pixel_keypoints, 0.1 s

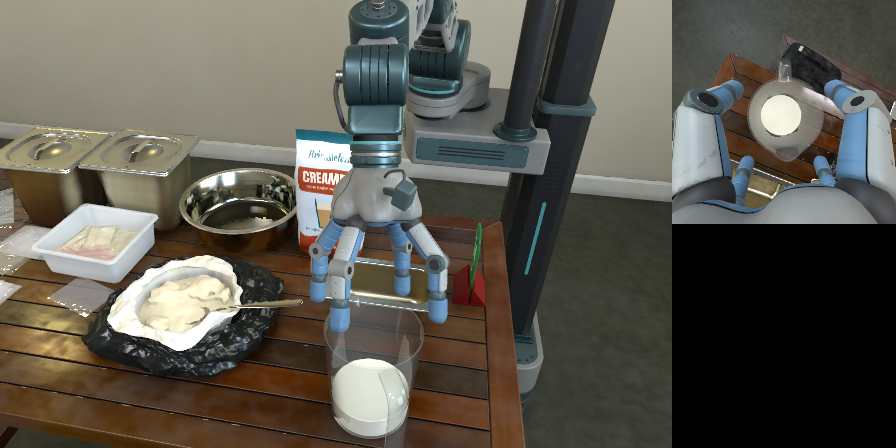R 46 90 649, 0 99 15, -85 -8 52, 141, tips 0 -80 158, 80 0 159, 0 80 159, -80 0 159. Camera 612, 0 -82 -57

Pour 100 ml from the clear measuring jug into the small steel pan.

R538509508594671513486638502t500508501i488500501m500488501r512500501
